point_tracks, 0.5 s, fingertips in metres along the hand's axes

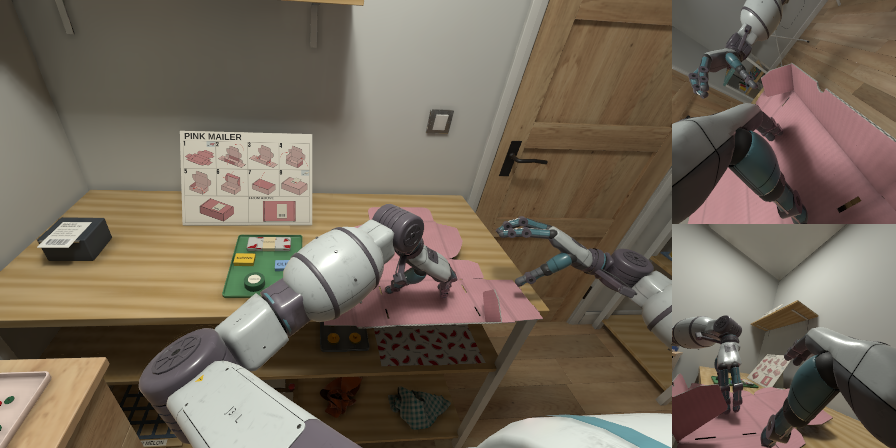R 454 83 855, -88 32 34, -38 -92 -13, 119, tips 21 -12 152, 30 127 154, 6 128 154. L 210 169 861, -14 62 77, -99 -6 -13, 119, tips 21 14 152, 30 -130 154, 6 -130 155. Base. Camera 649, 6 -82 -56
0: (565.6, 241.6, 0.814)
1: (521.2, 279.8, 0.864)
2: (504.5, 230.8, 0.845)
3 thumb: (0.021, -0.012, 0.152)
4 index: (0.030, 0.127, 0.154)
5 middle: (0.006, 0.128, 0.154)
10: (433.7, 264.0, 0.769)
11: (390.4, 287.7, 0.852)
12: (442.2, 289.5, 0.871)
13 thumb: (0.021, 0.014, 0.152)
14 index: (0.030, -0.130, 0.154)
15 middle: (0.006, -0.130, 0.155)
base: (0.000, 0.000, 0.000)

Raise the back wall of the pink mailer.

0: (545.3, 223.2, 0.910)
1: (505.7, 258.4, 0.937)
2: (490.8, 211.2, 0.963)
3 thumb: (0.021, -0.014, 0.152)
4 index: (0.030, 0.129, 0.153)
5 middle: (0.006, 0.130, 0.154)
10: (441.7, 277.6, 0.745)
11: (395.5, 293.5, 0.839)
12: (448.0, 295.1, 0.858)
13 thumb: (0.022, 0.014, 0.152)
14 index: (0.029, -0.130, 0.154)
15 middle: (0.006, -0.130, 0.154)
